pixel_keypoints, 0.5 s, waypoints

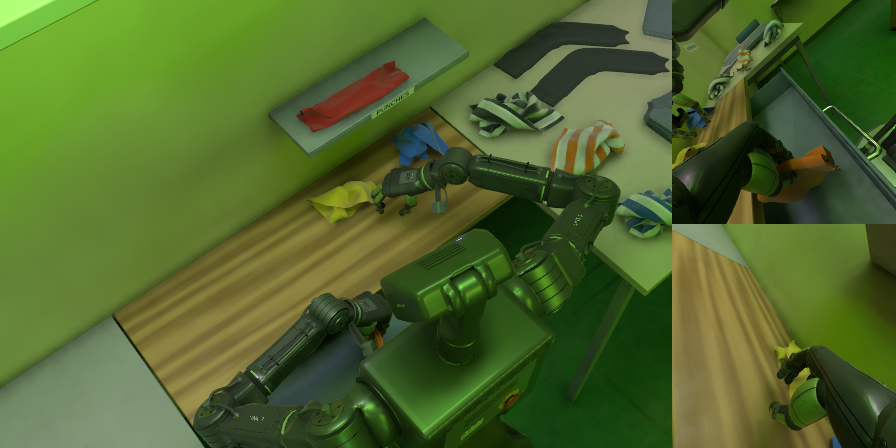R 133 -35 1894, -11 53 84, -97 -23 1, 34, tips 15 23 124, 24 71 125, 6 71 125, -10 40 66, -21 39 60. L 90 238 1794, 7 55 83, -79 54 -29, 2, tips 16 -33 125, 25 -49 125, 8 -50 126, -10 -43 56, -22 -42 51. Base. Camera 2433, -5 -55 -83

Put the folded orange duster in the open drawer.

R564433500567482500543472500t500500500i500500500m500500500r500500500l500500500 L517664520524693523528686521t502475491i496511495m497510494r500500500l501500500 B500500500
